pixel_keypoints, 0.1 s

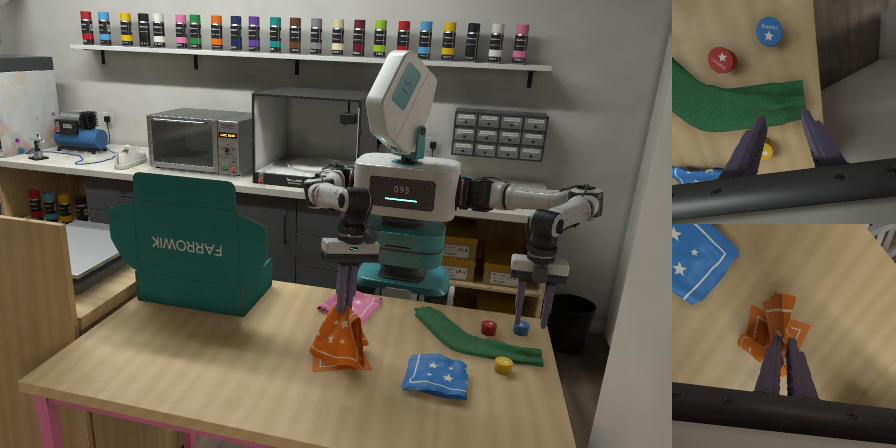R 19 200 1288, -9 98 19, -95 -3 -32, 8. L 490 243 1365, -3 95 31, 96 11 -24, 50. Base. Camera 747, 4 -95 -32

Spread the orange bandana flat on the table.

R513552498511625494502626494 L699577500 B500500500
